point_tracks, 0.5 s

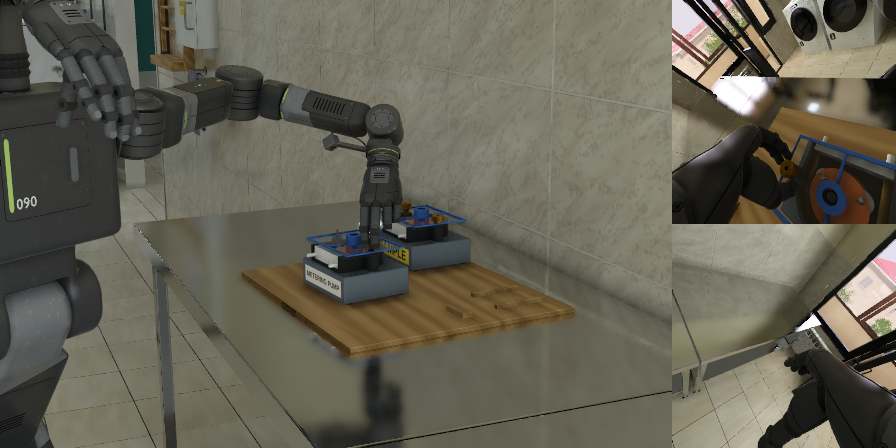R -270 -114 1199, 2 97 24, 77 14 -63, 96, tips 15 -12 123, 21 106 124, 4 106 125, -13 107 122, -28 104 102. L 68 30 1974, 2 97 25, 13 -25 96, 26, tips 15 -27 124, 24 -68 125, 7 -69 125, -10 -43 56, -22 -41 51. Camera 616, -2 -97 -23
0: (87.0, 12.4, 1.170)
1: (63.5, 117.3, 1.235)
2: (128.3, 125.2, 1.162)
3: (0.015, -0.012, 0.123)
4: (0.021, 0.106, 0.124)
5: (0.004, 0.106, 0.125)
6: (-0.013, 0.107, 0.122)
7: (-0.028, 0.104, 0.102)
10: (370.9, 175.8, 1.945)
11: (373.0, 236.1, 1.997)
12: (370.6, 242.7, 1.952)
13: (0.015, -0.027, 0.124)
14: (0.024, -0.068, 0.125)
15: (0.007, -0.069, 0.125)
16: (-0.010, -0.043, 0.056)
17: (-0.022, -0.041, 0.051)

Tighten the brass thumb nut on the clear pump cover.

0: (86.0, 12.3, 1.170)
1: (62.7, 117.2, 1.235)
2: (127.4, 125.0, 1.162)
10: (370.0, 175.9, 1.945)
11: (360.6, 237.2, 1.991)
12: (380.6, 241.6, 1.958)
13: (0.015, -0.026, 0.124)
15: (0.007, -0.070, 0.125)
16: (-0.010, -0.039, 0.064)
17: (-0.021, -0.040, 0.056)
